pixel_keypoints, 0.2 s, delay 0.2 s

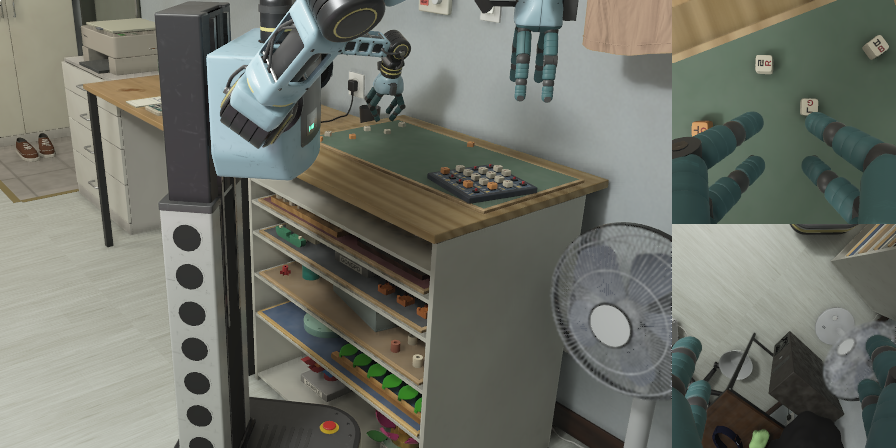R 289 -210 1122, -1 92 39, 15 -38 91, 112, tips 19 -66 131, 19 66 131, -19 66 131, -19 -66 131. L 137 -323 2205, -11 74 67, 96 -9 26, 28, tips 19 22 131, 19 -22 131, -19 -22 131, -19 22 131. Base. Camera 636, 1 -92 -39

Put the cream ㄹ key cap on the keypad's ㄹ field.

R701163500696303500689275500 L535284536540334535521335535i500500500m500501500r500500500 B500500500
